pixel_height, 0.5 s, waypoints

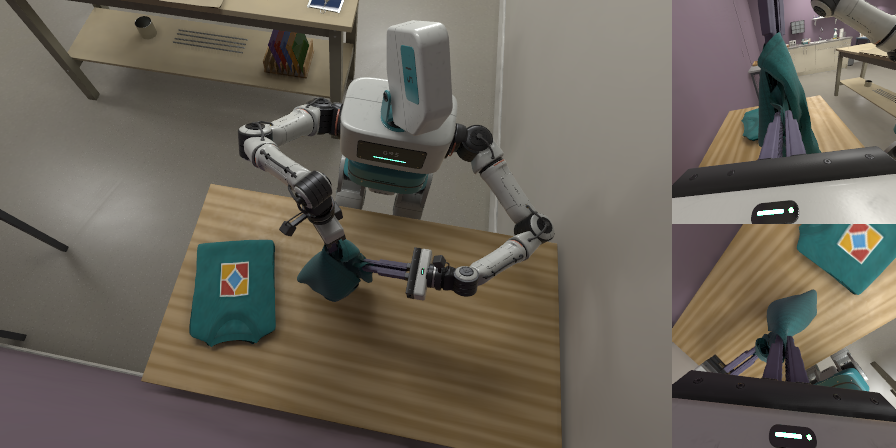R -15 981 353, 12 99 -11, -49 16 86, 6. L 87 1072 327, -94 25 24, 25 0 97, 6. Base. Camera 1384, 0 92 39, 100 0 0

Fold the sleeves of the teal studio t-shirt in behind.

R325240421500500500496 L367265311500500500498 B500500500
